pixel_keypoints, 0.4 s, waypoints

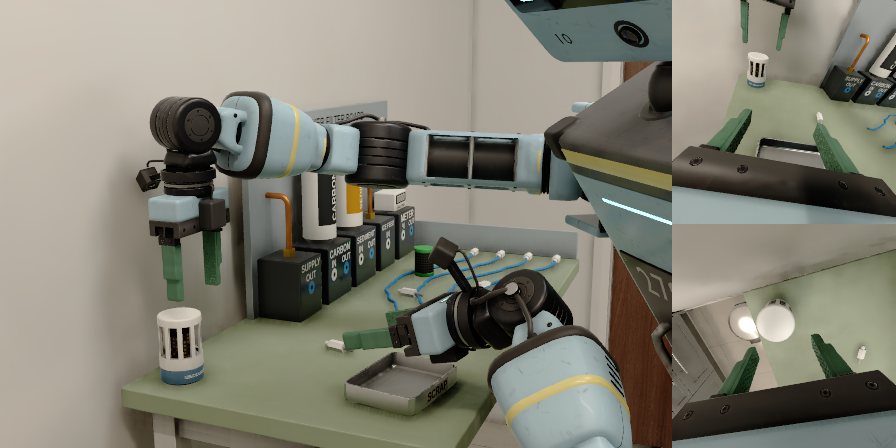R -186 78 1047, 2 98 20, 44 -19 88, 71. L 49 129 981, -77 17 62, 60 -18 78, 84. Base. Camera 412, -1 -98 -20

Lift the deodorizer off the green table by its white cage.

R336459505316608499363578511 L622640500561638500514672500 B500500500
